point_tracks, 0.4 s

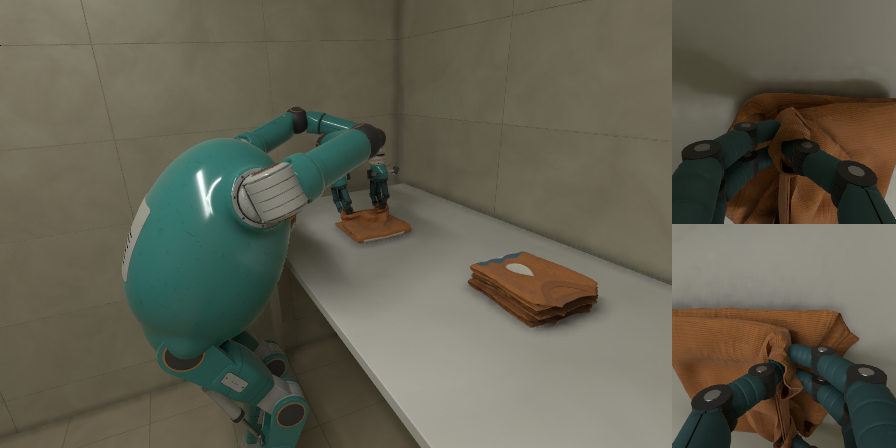R 37 -44 1354, 28 92 26, -37 -14 92, 0, tips 0 -4 145, 12 11 146, -12 11 147. L 163 -66 1402, 11 97 21, 38 15 -91, 0, tips 0 4 145, 12 -10 146, -12 -10 146. Base. Camera 490, -5 -94 -34
0: (336.0, 177.0, 1.322)
1: (346.9, 210.5, 1.344)
2: (344.6, 209.9, 1.363)
3: (0.000, -0.004, 0.145)
4: (0.012, 0.011, 0.146)
5: (-0.012, 0.011, 0.147)
10: (377.5, 170.9, 1.377)
11: (382.0, 204.8, 1.393)
12: (379.2, 204.1, 1.411)
13: (0.000, 0.004, 0.145)
14: (0.012, -0.010, 0.146)
15: (-0.012, -0.010, 0.146)
base: (0.000, 0.000, 0.000)

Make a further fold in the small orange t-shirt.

0: (335.4, 178.3, 1.325)
1: (346.4, 211.7, 1.346)
2: (344.1, 211.1, 1.365)
3: (0.000, 0.021, 0.129)
4: (0.012, -0.008, 0.137)
5: (-0.012, -0.010, 0.137)
10: (377.3, 172.0, 1.379)
11: (381.8, 205.8, 1.395)
12: (379.0, 205.2, 1.414)
13: (0.000, -0.020, 0.129)
14: (0.012, 0.008, 0.137)
15: (-0.012, 0.008, 0.137)
